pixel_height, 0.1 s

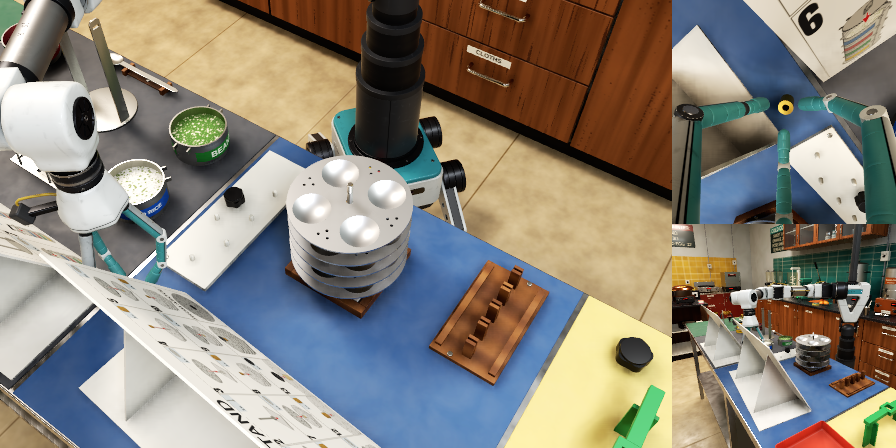R -287 827 541, 8 99 -9, 23 7 97, 38, tips 0 -25 200, 22 13 199, -22 13 200. Base. Camera 879, 0 79 62, 100 0 0

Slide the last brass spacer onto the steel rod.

R134290031500500500489t500506499i494496498m507496498 B500500500
